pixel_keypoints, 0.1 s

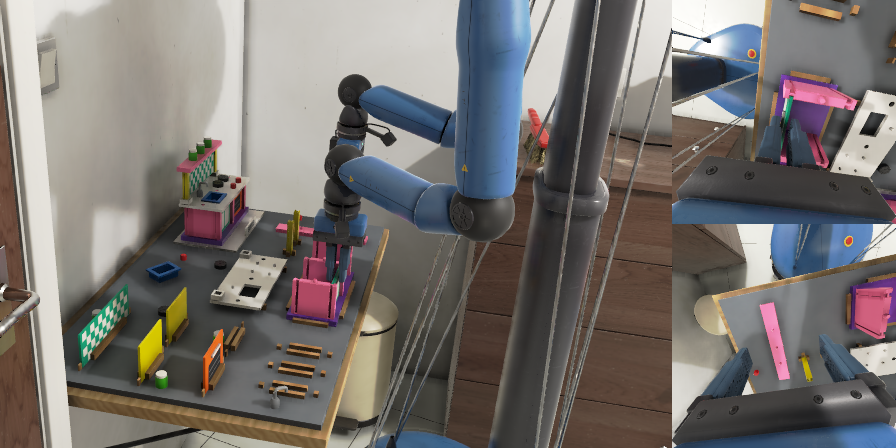R 26 -83 1744, -7 91 40, -19 38 -90, 94. L 1 96 1481, -7 91 40, -98 -13 14, 14. Base. Camera 1536, 7 -91 -40

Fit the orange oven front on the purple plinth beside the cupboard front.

R514369500 L504487500
